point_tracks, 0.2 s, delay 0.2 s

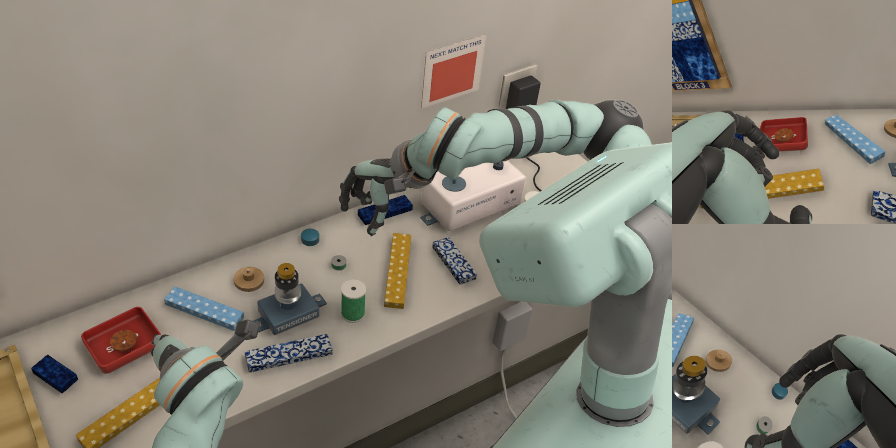R 32 -11 1178, -25 81 53, -60 -56 57, 32, tips 12 9 104, 13 70 105, 6 36 62. L -174 175 1048, 27 26 93, 87 33 -35, 31, tips 13 -10 91, 13 -69 91, 5 -36 62. Camera 974, 0 -73 -68
0: (380.8, 143.5, 1.115)
1: (368.8, 225.4, 1.163)
2: (346.5, 205.5, 1.193)
3: (0.012, 0.009, 0.104)
4: (0.013, 0.070, 0.105)
5: (0.006, 0.036, 0.062)
10: (155.0, 348.0, 0.937)
11: (216.0, 367.0, 1.039)
12: (183.8, 351.5, 1.057)
13: (0.013, -0.010, 0.091)
14: (0.013, -0.069, 0.091)
15: (0.005, -0.036, 0.062)

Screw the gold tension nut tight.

done
